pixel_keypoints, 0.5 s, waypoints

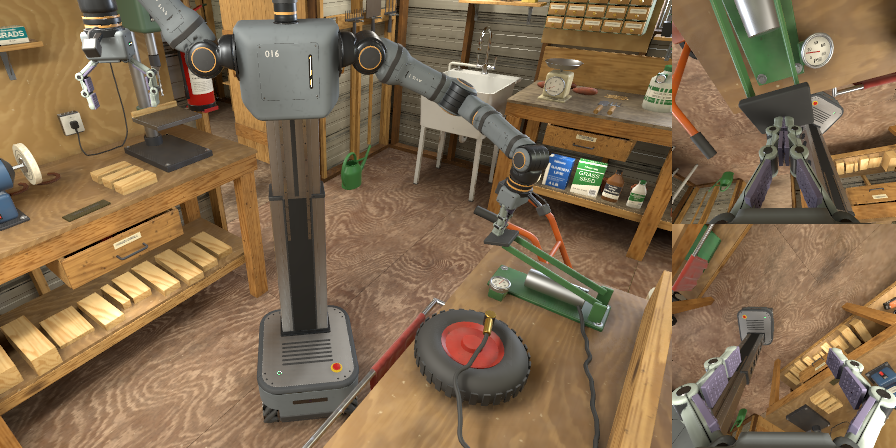R -429 -238 875, 1 85 53, -99 7 -9, 106. L 455 14 1200, -10 76 64, -81 32 -50, 0. Camera 814, -1 -85 -53

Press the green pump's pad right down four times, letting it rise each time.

R274231499324323500257328499 L667482532650531530655527530
